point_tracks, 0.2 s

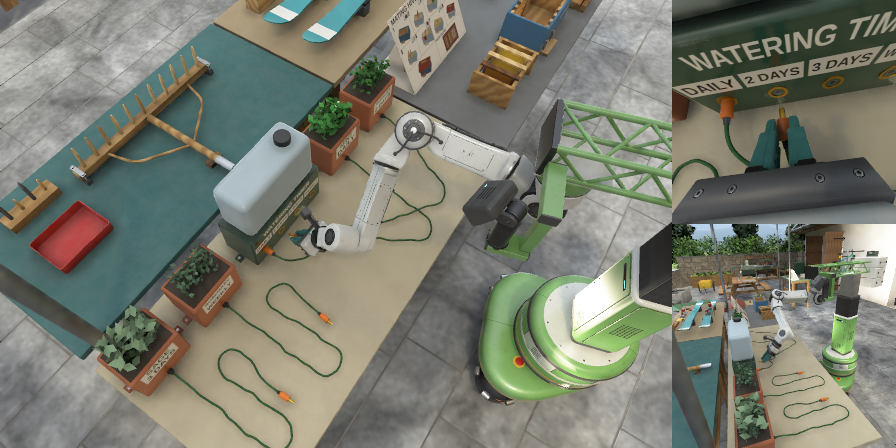R -116 42 1485, -57 1 82, 56 -73 40, 16. Base. Camera 1386, 0 -48 -88
0: (318.3, 237.2, 1.387)
1: (293.5, 241.2, 1.478)
2: (300.5, 232.4, 1.492)
base: (0.000, 0.000, 0.000)

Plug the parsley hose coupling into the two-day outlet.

0: (315.7, 236.7, 1.390)
1: (292.6, 238.5, 1.484)
2: (296.4, 233.7, 1.492)
